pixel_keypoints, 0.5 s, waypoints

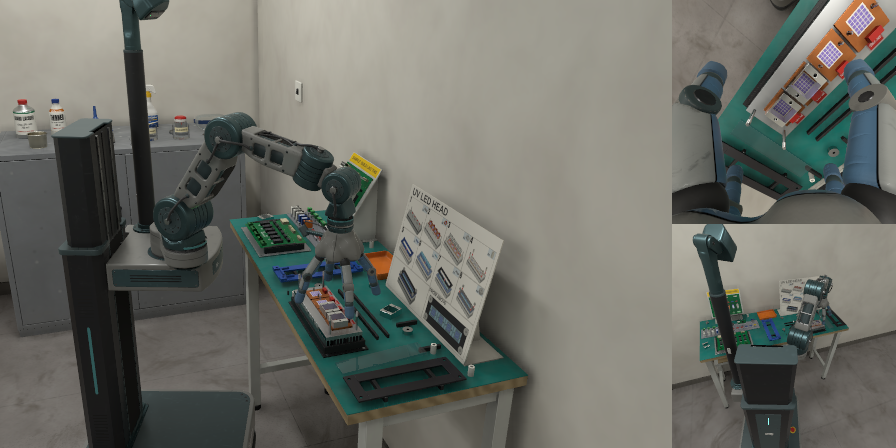R 6 159 1453, -2 93 35, 97 -7 25, 160, tips 0 -92 158, 95 0 157, 0 91 158, -94 0 157. Base. Camera 792, 3 -93 -36

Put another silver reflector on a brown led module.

R503527499469603501534593497t500514500i484500501m500487500r516500501
